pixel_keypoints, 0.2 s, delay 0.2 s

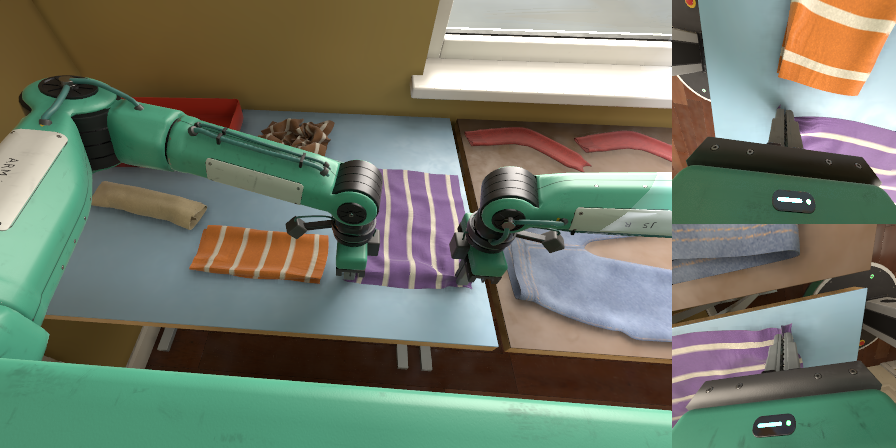R 239 99 613, -1 64 77, -8 77 -64, 2. L 26 90 617, -1 64 77, 7 -76 64, 2. Base. Head 4 54. Camera 572, 0 -59 -81

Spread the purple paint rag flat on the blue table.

R647524501624567507626587502 L516515502513561508512580503 B500500500
